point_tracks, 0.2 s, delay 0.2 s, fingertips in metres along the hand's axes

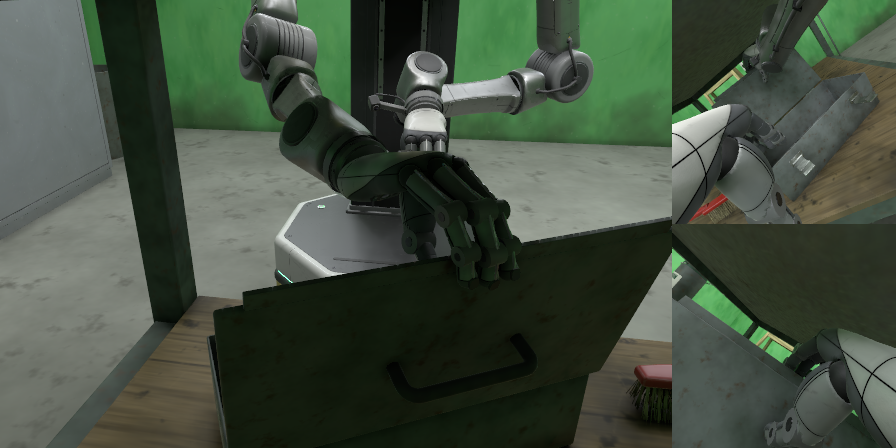R 105 44 420, 35 89 -30, 31 -41 -86, 53, tips 13 17 134, 25 86 135, 6 85 135, -11 86 131. L 128 -46 861, -1 100 8, 6 -8 99, 104, tips 9 10 133, 25 -108 136, 7 -112 135, -11 -113 132. Camera 506, -1 -91 -41
0: (409.6, 150.2, 0.457)
1: (446.3, 293.3, 0.452)
2: (495.1, 263.2, 0.389)
3 thumb: (0.013, 0.017, 0.134)
4 index: (0.025, 0.086, 0.135)
5 middle: (0.006, 0.085, 0.135)
6 ring: (-0.011, 0.086, 0.131)
10: (416.3, 118.7, 0.851)
11: (411.6, 193.3, 0.922)
12: (418.2, 195.1, 0.799)
13 thumb: (0.009, 0.010, 0.133)
14 index: (0.025, -0.108, 0.136)
15 middle: (0.007, -0.112, 0.135)
16 ring: (-0.011, -0.113, 0.132)

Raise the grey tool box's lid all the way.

0: (412.0, 151.5, 0.452)
1: (447.0, 295.9, 0.450)
2: (496.9, 268.6, 0.387)
4 index: (0.025, 0.084, 0.136)
5 middle: (0.006, 0.085, 0.136)
10: (416.2, 118.7, 0.851)
11: (411.6, 193.3, 0.922)
12: (418.1, 195.1, 0.799)
14 index: (0.025, -0.112, 0.135)
15 middle: (0.007, -0.112, 0.136)
